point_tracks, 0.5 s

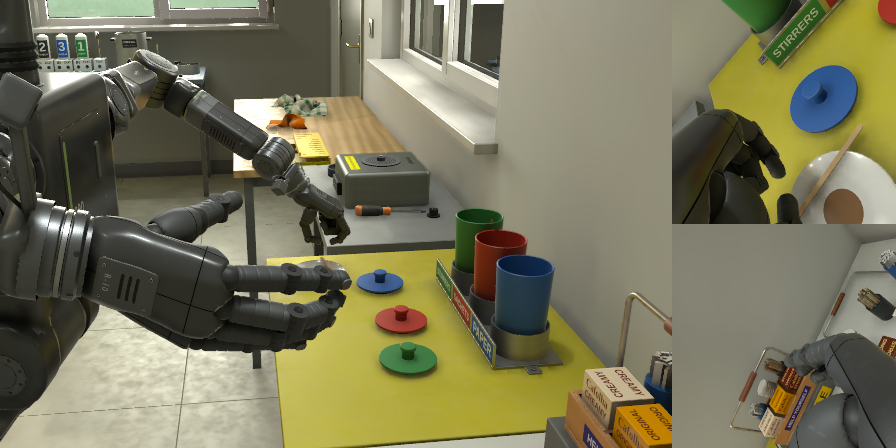R -43 14 549, 65 -18 73, 69 53 -49, 96, tips 15 -12 123, 21 106 124, 4 106 125, -13 107 122, -28 104 102. L -22 46 1604, 2 91 41, -100 1 1, 6, tips 18 -32 106, 18 -62 108, 7 -44 74, -10 -40 66, -21 -39 59. Base. Camera 662, 0 -94 -34
0: (140.6, 280.9, 0.461)
1: (228.8, 201.8, 0.578)
2: (331.2, 286.9, 0.521)
3: (0.015, -0.012, 0.123)
4: (0.021, 0.106, 0.124)
5: (0.004, 0.106, 0.125)
6: (-0.013, 0.107, 0.122)
7: (-0.028, 0.104, 0.102)
10: (323.4, 192.8, 1.555)
11: (318.7, 244.3, 1.604)
12: (330.6, 244.1, 1.604)
13: (0.018, -0.032, 0.106)
14: (0.018, -0.062, 0.108)
15: (0.007, -0.044, 0.074)
16: (-0.010, -0.040, 0.066)
17: (-0.021, -0.039, 0.059)
base: (0.000, 0.000, 0.000)

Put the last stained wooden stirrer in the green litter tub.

0: (141.0, 280.9, 0.461)
1: (229.1, 201.8, 0.578)
2: (331.5, 287.1, 0.521)
10: (306.1, 202.7, 1.579)
11: (300.7, 254.5, 1.621)
12: (312.5, 254.6, 1.621)
13: (0.018, -0.032, 0.107)
16: (-0.010, -0.041, 0.065)
